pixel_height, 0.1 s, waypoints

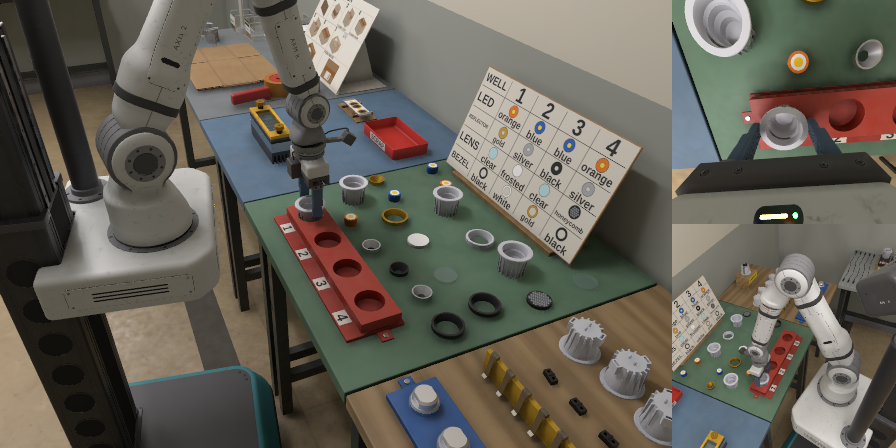R -52 665 1018, 1 100 0, 39 0 -92, 67. Base. Camera 727, 0 58 82, 100 -1 0

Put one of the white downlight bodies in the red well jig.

R310201063500501500510 B500500500
